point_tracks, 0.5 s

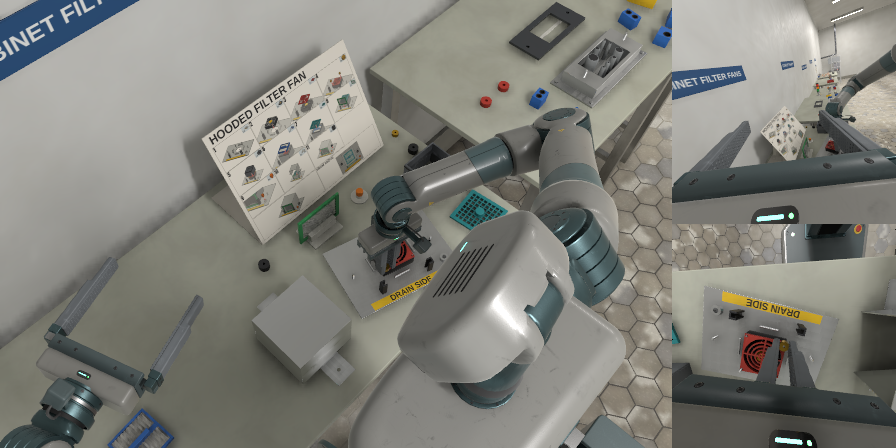R 110 91 1379, 1 53 85, -83 47 -29, 17. L -260 89 882, 38 -75 54, 92 38 -13, 128. Camera 1273, -1 -53 -85
0: (388.1, 236.3, 1.278)
1: (391.4, 259.9, 1.385)
2: (378.0, 268.1, 1.374)
10: (101.6, 359.3, 0.817)
11: (197.7, 306.5, 0.872)
12: (106.0, 265.9, 0.892)

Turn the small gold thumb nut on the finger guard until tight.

0: (388.1, 236.2, 1.277)
1: (390.5, 268.2, 1.373)
2: (378.8, 259.8, 1.385)
10: (101.8, 359.4, 0.817)
11: (197.8, 306.5, 0.872)
12: (105.9, 266.0, 0.891)
